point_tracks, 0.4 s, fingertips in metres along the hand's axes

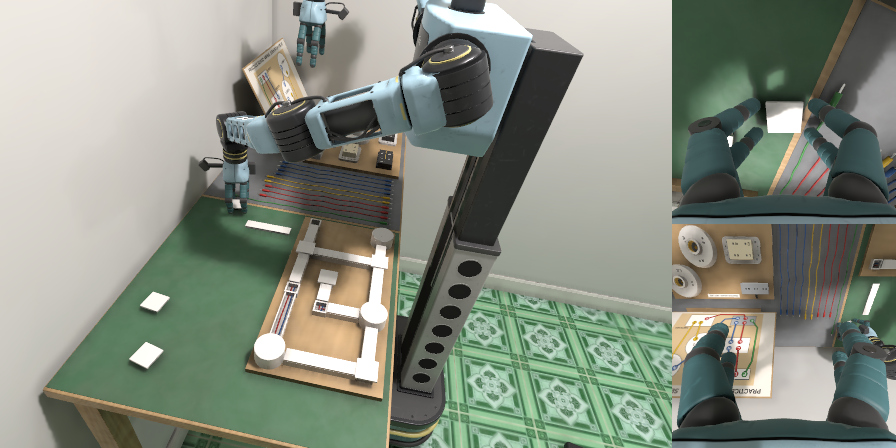R -69 -466 1063, -10 78 61, -15 60 -79, 112, tips 19 -66 131, 19 66 131, -19 66 131, -19 -66 131. L -269 -62 1066, -10 78 61, -12 -62 77, 49, tips 19 32 131, 19 -32 131, -19 -32 131, -19 32 131. Base. Camera 658, 10 -78 -62
0: (313.0, 4.7, 0.989)
1: (314.6, 48.2, 1.115)
2: (304.9, 60.3, 1.011)
3 thumb: (0.019, -0.066, 0.131)
4 index: (0.019, 0.066, 0.131)
5 middle: (-0.019, 0.066, 0.131)
6 ring: (-0.019, -0.066, 0.131)
10: (234.9, 162.3, 0.992)
11: (238.4, 193.5, 1.092)
12: (236.4, 207.9, 1.039)
13 thumb: (0.019, 0.032, 0.131)
14 index: (0.019, -0.032, 0.131)
15 middle: (-0.019, -0.032, 0.131)
16 ring: (-0.019, 0.032, 0.131)
base: (0.000, 0.000, 0.000)

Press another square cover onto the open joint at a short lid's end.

0: (312.9, 4.7, 0.989)
1: (314.6, 48.2, 1.115)
2: (304.9, 60.3, 1.011)
10: (234.9, 163.6, 0.994)
11: (238.2, 195.2, 1.092)
12: (236.4, 208.3, 1.044)
13 thumb: (0.019, 0.027, 0.131)
14 index: (0.019, -0.027, 0.131)
15 middle: (-0.019, -0.027, 0.131)
16 ring: (-0.019, 0.027, 0.131)
